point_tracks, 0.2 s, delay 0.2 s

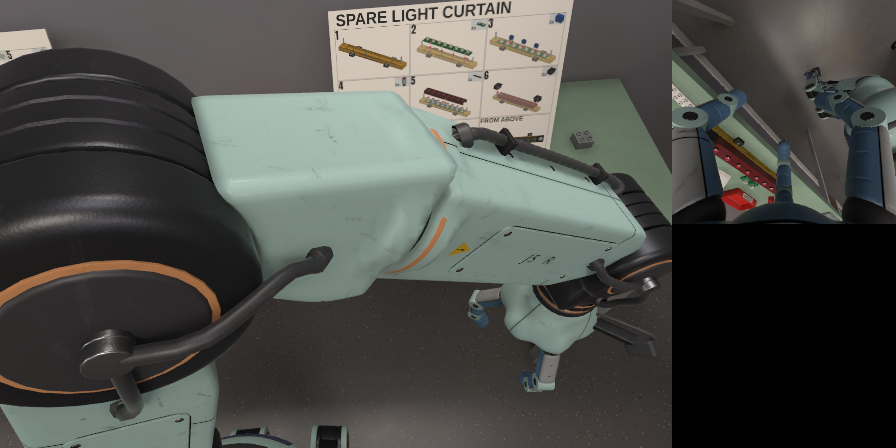R 230 142 554, 7 53 85, -87 45 -21, 83, tips 0 -55 147, 41 23 147, -41 23 147. Base. Camera 722, -7 -52 -85
0: (551.5, 299.8, 0.453)
1: (549.9, 316.1, 0.565)
2: (485.4, 357.2, 0.543)
3: (0.000, -0.055, 0.147)
4: (0.041, 0.023, 0.147)
5: (-0.041, 0.023, 0.147)
base: (0.000, 0.000, 0.000)

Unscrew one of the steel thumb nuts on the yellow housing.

0: (534.9, 238.6, 0.518)
1: (523.1, 265.6, 0.630)
2: (493.0, 297.0, 0.609)
3: (0.000, -0.038, 0.147)
4: (0.024, 0.014, 0.147)
5: (-0.024, 0.014, 0.147)
